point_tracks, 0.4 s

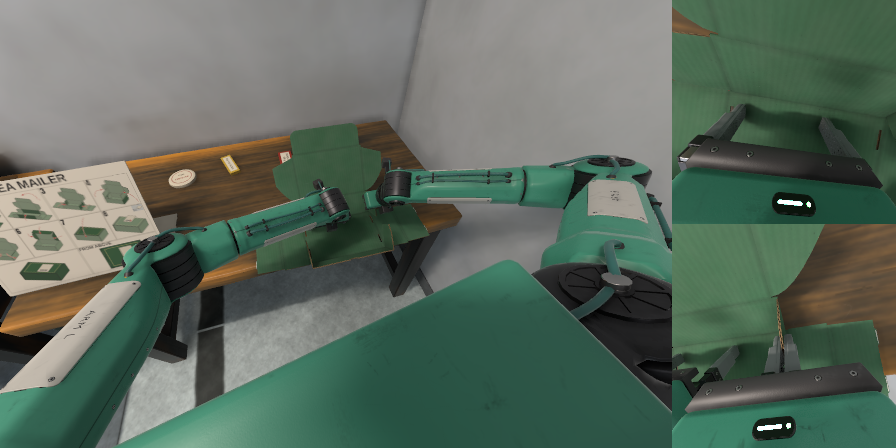R 126 -65 807, -14 13 98, 97 -20 16, 3. L -31 -1 821, -11 23 97, 97 -20 15, 110. Base. Head -24 52. Camera 1445, 0 -61 -79
0: (385.0, 195.0, 0.689)
1: (369.5, 204.3, 0.805)
2: (375.9, 203.0, 0.809)
10: (328.7, 213.2, 0.705)
11: (344.2, 218.8, 0.831)
12: (307.1, 226.4, 0.811)
base: (0.000, 0.000, 0.000)
head: (-0.417, 0.907)

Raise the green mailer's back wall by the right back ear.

0: (386.9, 207.2, 0.693)
1: (371.3, 215.2, 0.809)
2: (377.7, 213.7, 0.813)
10: (328.4, 214.9, 0.714)
11: (343.6, 220.3, 0.840)
12: (307.0, 228.4, 0.819)
head: (-0.415, 0.906)
